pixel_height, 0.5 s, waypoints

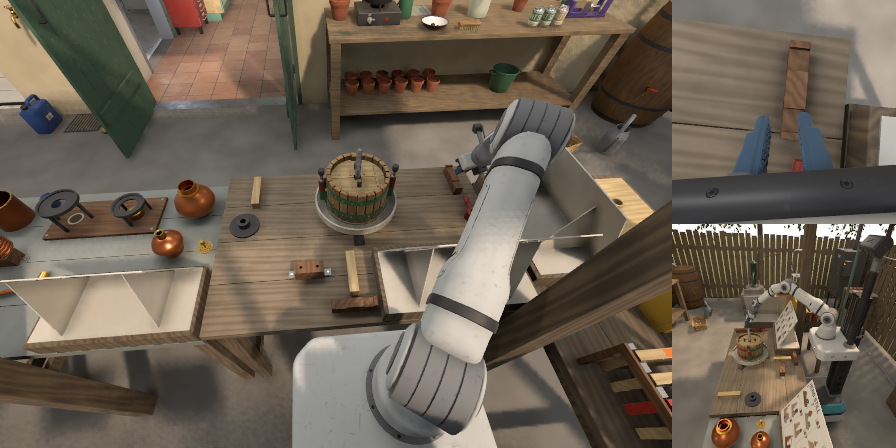R 448 703 764, -4 88 47, 96 -9 25, 24. Base. Head -5 53. Camera 819, 0 80 60, 100 0 0

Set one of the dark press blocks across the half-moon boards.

R463174093503520510500 B501500500 E499500
